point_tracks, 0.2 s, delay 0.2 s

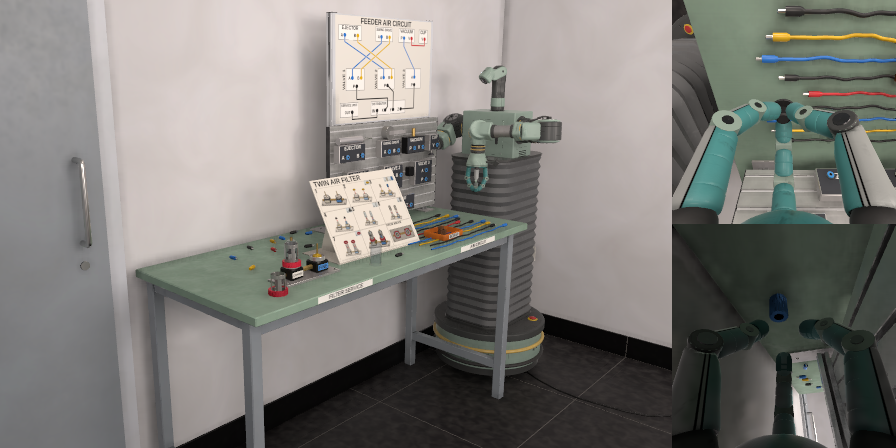R 90 -84 2746, -30 95 -7, 12 -4 -99, 35, tips 0 -26 146, 22 13 146, -22 13 146. L 587 -151 2697, 0 97 23, -23 23 -95, 7, tips 0 11 146, 11 -6 146, -10 -6 146. Base. Camera 632, 0 -97 -23
0: (364.5, 176.8, 2.755)
1: (355.1, 203.8, 2.773)
2: (357.1, 202.9, 2.719)
3: (0.000, -0.026, 0.146)
4: (0.022, 0.013, 0.146)
5: (-0.022, 0.013, 0.146)
10: (476.3, 158.6, 2.669)
11: (474.8, 187.7, 2.684)
12: (474.9, 186.6, 2.709)
13: (0.000, 0.011, 0.146)
14: (0.011, -0.006, 0.146)
15: (-0.010, -0.006, 0.146)
base: (0.000, 0.000, 0.000)

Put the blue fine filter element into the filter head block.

0: (364.4, 179.5, 2.757)
1: (355.0, 206.4, 2.776)
2: (357.0, 205.6, 2.721)
10: (476.3, 161.3, 2.671)
11: (474.7, 190.7, 2.677)
12: (474.9, 188.8, 2.721)
13: (0.000, -0.014, 0.129)
14: (-0.023, 0.011, 0.117)
15: (0.022, 0.012, 0.120)
